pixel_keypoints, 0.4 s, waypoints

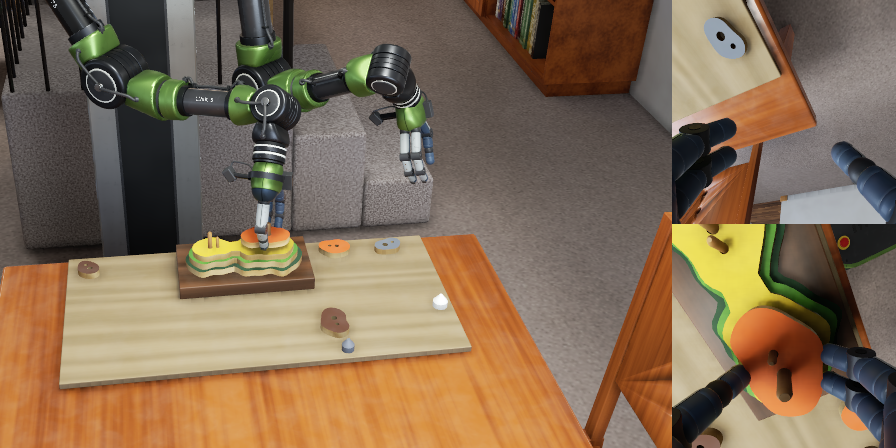R -127 16 1824, -3 84 54, 17 -53 83, 50, tips 0 -33 145, 12 34 146, -12 34 146. L 174 -115 1932, 24 89 38, 34 -45 83, 71, tips 0 45 145, 12 -43 147, -12 -43 147. Camera 1096, 4 -84 -54

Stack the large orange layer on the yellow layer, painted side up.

R431434503427528506435504499t500513497i500489498m500489498 L574328500593398501580427499t500500500i500500500m500500500
